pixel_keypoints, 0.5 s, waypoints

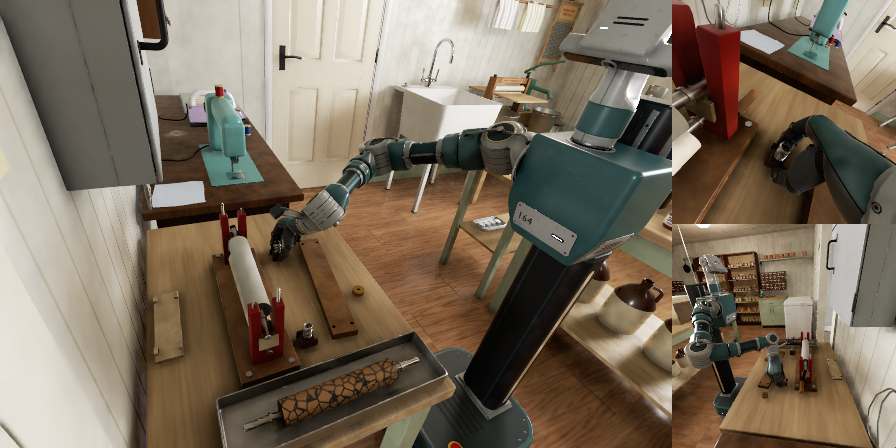R -154 76 910, -35 84 41, -42 -53 73, 29, tips 15 26 124, 24 71 125, 6 71 125, -10 40 62, -21 39 56. Base. Camera 1339, 10 -83 -55

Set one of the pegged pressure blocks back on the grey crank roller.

R455464475443529481439518470t502524492i499487497m500487495r500501495l500501497 B500500500
